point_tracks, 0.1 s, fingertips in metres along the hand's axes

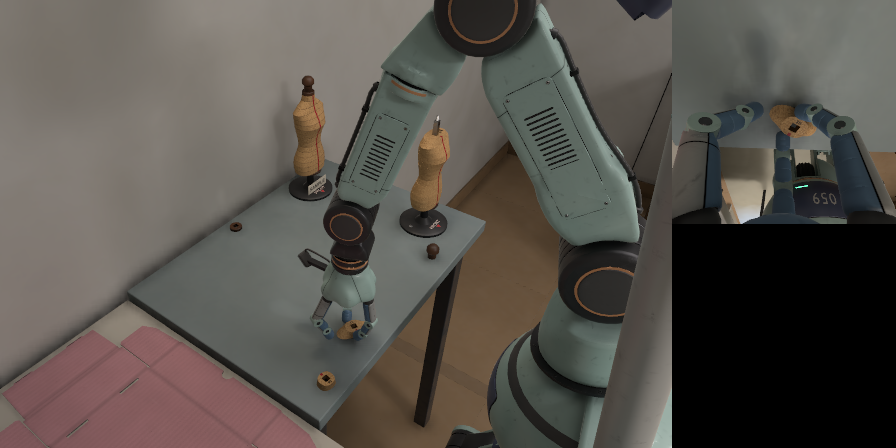R 20 181 954, -2 79 62, 90 -26 36, 37, tips 0 -34 147, 21 10 150, -20 10 150. Base. Camera 1576, 1 -79 -61
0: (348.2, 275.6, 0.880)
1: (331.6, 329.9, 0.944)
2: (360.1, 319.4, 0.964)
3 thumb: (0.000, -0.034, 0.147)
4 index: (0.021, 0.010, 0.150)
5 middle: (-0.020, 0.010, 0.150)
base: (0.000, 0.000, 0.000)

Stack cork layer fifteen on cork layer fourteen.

0: (355.9, 254.2, 0.876)
1: (342.8, 309.1, 0.941)
2: (363.3, 301.1, 0.957)
4 index: (0.014, 0.009, 0.148)
5 middle: (-0.013, 0.009, 0.148)
